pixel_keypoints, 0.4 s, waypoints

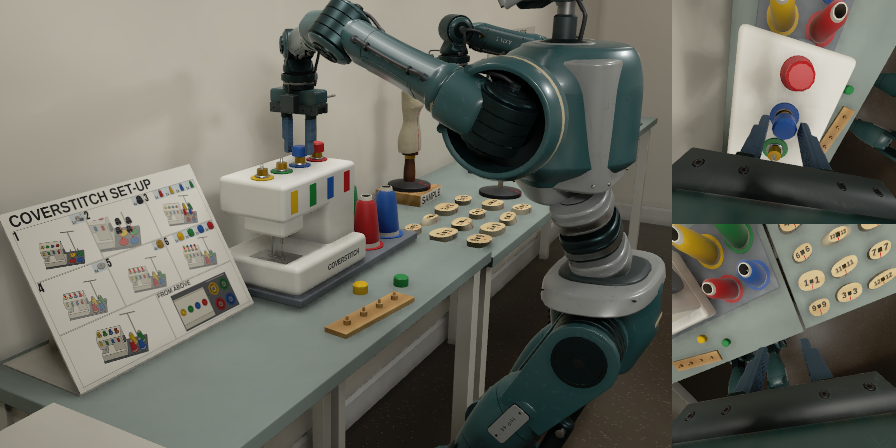R 260 -228 1753, -1 95 30, 67 -22 71, 46. L -76 -158 1599, 0 96 29, 87 15 -47, 40. Base. Camera 599, 0 -96 -30

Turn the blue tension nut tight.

R615269500 L462298500477386507448385493 B500499500
